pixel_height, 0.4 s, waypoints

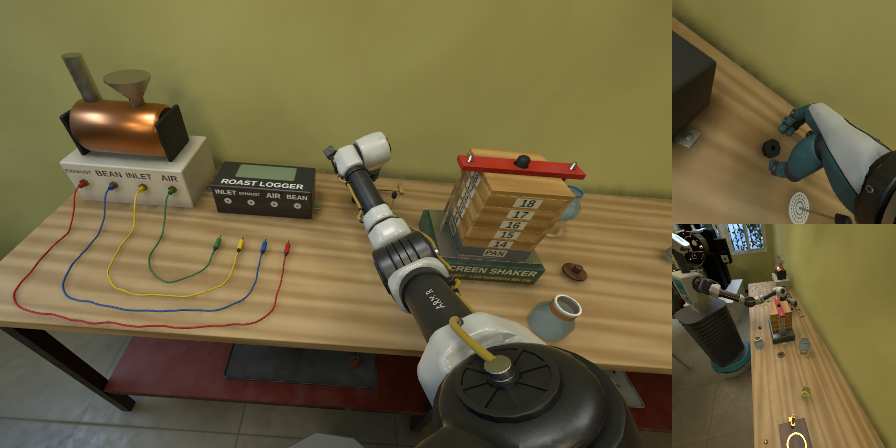R 101 555 729, 1 100 0, 7 0 100, 48, tips 15 15 124, 23 78 125, 6 79 125, -10 40 66, -22 39 60. Base. Head -42 40. Camera 602, 4 69 72, 100 -6 0

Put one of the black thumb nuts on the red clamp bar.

R356196020500494500501t500500500i500500500m500500500r500500500l500500500 B500500500
